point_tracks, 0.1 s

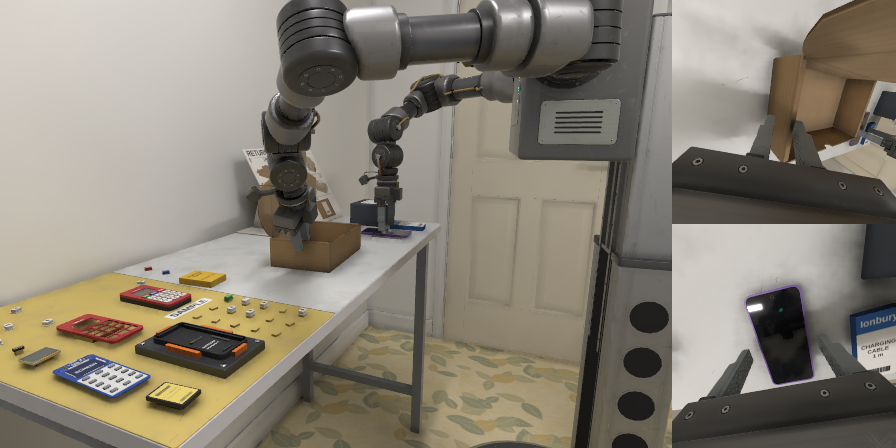R 156 0 1370, 1 98 20, 39 -18 90, 90. L -78 37 997, 8 71 70, 37 -67 64, 26. Base. Camera 308, 0 -98 -20
0: (386.1, 184.3, 1.346)
1: (380.1, 226.4, 1.320)
2: (390.4, 219.8, 1.419)
10: (292.5, 199.6, 0.913)
11: (304.6, 232.5, 1.012)
12: (296.1, 246.7, 0.982)
base: (0.000, 0.000, 0.000)

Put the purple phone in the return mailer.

0: (385.7, 189.6, 1.348)
1: (379.7, 231.7, 1.322)
2: (390.0, 224.8, 1.422)
10: (292.4, 200.9, 0.914)
11: (304.2, 234.0, 1.012)
12: (295.7, 248.0, 0.983)
